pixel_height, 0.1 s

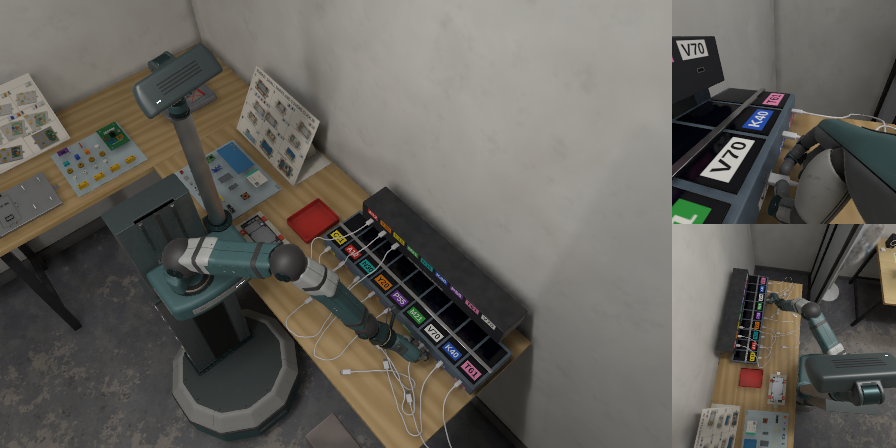R 221 1674 677, 51 77 39, 56 5 -83, 1, tips 15 34 107, 19 57 109, 6 45 63. Base. Camera 1703, -2 82 57, 100 3 0

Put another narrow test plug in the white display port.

R421346030500500500499t505519488i503482488m500500500 B500500500
